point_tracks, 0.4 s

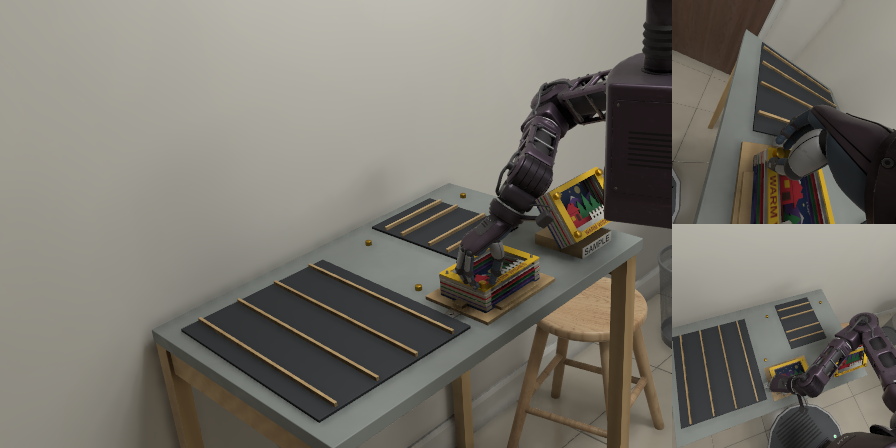R 261 101 1537, 11 90 42, -97 19 -14, 20, tips 13 23 104, 18 55 105, 3 56 105, -11 51 102, -23 53 92. Base. Camera 834, -11 -90 -42
0: (479.3, 218.7, 1.487)
1: (492.8, 277.4, 1.540)
2: (471.4, 281.8, 1.534)
3: (0.013, 0.023, 0.104)
4: (0.018, 0.055, 0.105)
5: (0.003, 0.056, 0.105)
6: (-0.011, 0.051, 0.102)
7: (-0.023, 0.053, 0.092)
base: (0.000, 0.000, 0.000)

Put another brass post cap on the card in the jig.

0: (478.6, 205.8, 1.485)
1: (492.5, 265.1, 1.538)
2: (470.4, 269.4, 1.533)
3: (0.012, 0.022, 0.105)
4: (0.017, 0.057, 0.105)
5: (0.003, 0.057, 0.106)
6: (-0.011, 0.057, 0.102)
7: (-0.023, 0.058, 0.092)
